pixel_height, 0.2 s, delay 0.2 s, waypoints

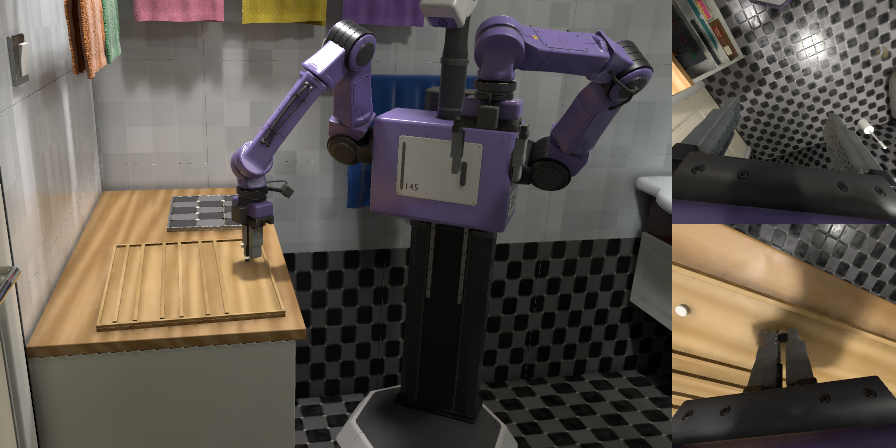R -174 556 1407, 0 100 0, 69 0 -73, 11. L 268 279 1120, 0 100 0, 92 0 -39, 94. Base. Camera 597, 1 33 95, 100 -3 0

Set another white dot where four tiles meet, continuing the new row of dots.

R235233051501500499495 L485168318 B501500500
